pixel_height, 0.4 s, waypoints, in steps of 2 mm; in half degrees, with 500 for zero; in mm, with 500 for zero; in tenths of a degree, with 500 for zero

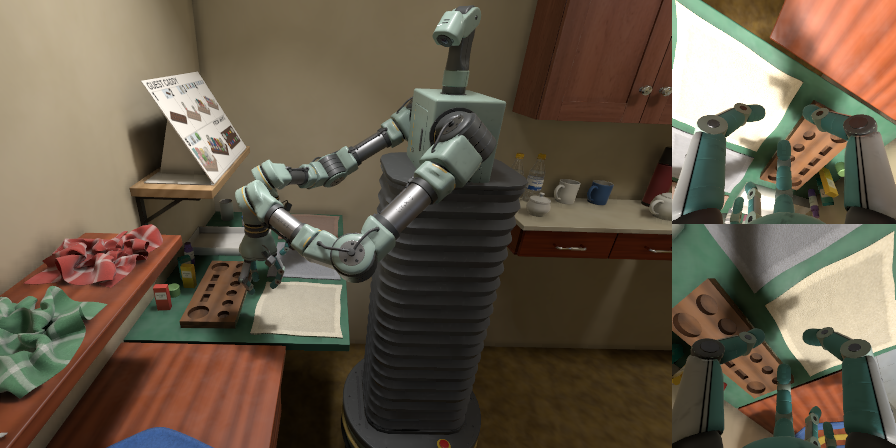R -179 565 994, 0 100 0, 50 0 -86, 50, tips 0 -33 147, 28 16 147, -28 16 147. L -181 565 818, 0 100 0, -50 0 -87, 50, tips 0 33 146, 29 -16 147, -29 -16 147. Base. Camera 1511, 2 43 90, 100 -4 0

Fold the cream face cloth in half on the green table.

R272280418500500500499t500499500i500500500m500500500 L261315418500500500499t500500500i500500500m500500500 B500500500
